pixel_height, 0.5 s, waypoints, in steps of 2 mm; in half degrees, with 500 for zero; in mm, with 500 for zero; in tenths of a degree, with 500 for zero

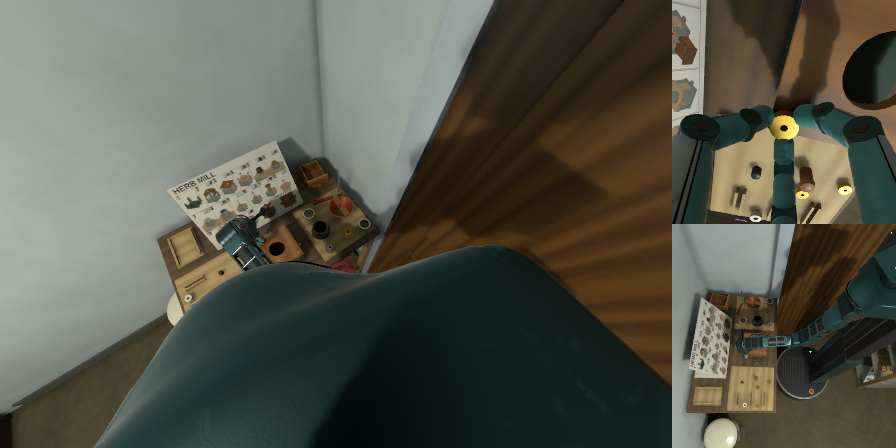R -313 793 321, -2 100 2, 35 3 -94, 21, tips 0 -19 152, 16 9 153, -17 10 153. Base. Camera 1702, 0 89 45, 100 0 0

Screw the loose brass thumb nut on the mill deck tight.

R253242454498613503482t500525486i471483478m529483479 B500500500
